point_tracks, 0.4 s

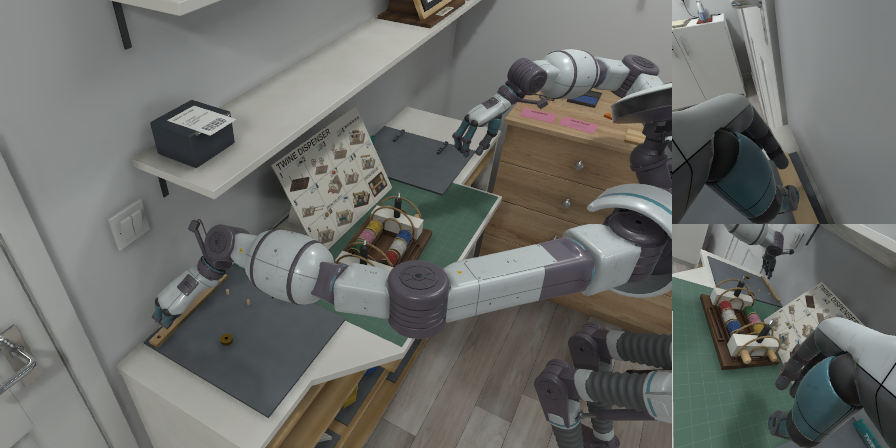R 407 -221 1577, -16 80 57, -93 7 -35, 28, tips 21 34 153, 30 82 155, 6 82 154. L -396 217 1277, -35 57 74, 54 -53 66, 11, tips 22 -36 152, 23 -81 154, 8 -54 91. Base. Camera 1034, -1 -78 -63
0: (484.6, 111.4, 1.508)
1: (478.5, 148.6, 1.585)
2: (464.9, 148.8, 1.568)
3: (0.021, 0.034, 0.153)
4: (0.030, 0.082, 0.155)
5: (0.006, 0.082, 0.154)
10: (177.3, 289.5, 1.188)
11: (175.6, 309.0, 1.288)
12: (165.9, 317.2, 1.267)
13: (0.022, -0.036, 0.152)
14: (0.023, -0.081, 0.154)
15: (0.008, -0.054, 0.091)
base: (0.000, 0.000, 0.000)

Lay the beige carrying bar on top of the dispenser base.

0: (484.5, 111.4, 1.508)
1: (478.5, 148.6, 1.585)
2: (464.8, 148.8, 1.568)
3: (0.022, 0.034, 0.153)
4: (0.030, 0.083, 0.155)
10: (172.3, 289.4, 1.195)
11: (167.7, 306.3, 1.296)
12: (157.2, 316.0, 1.271)
13: (0.022, -0.032, 0.153)
14: (0.023, -0.083, 0.155)
15: (0.009, -0.054, 0.093)
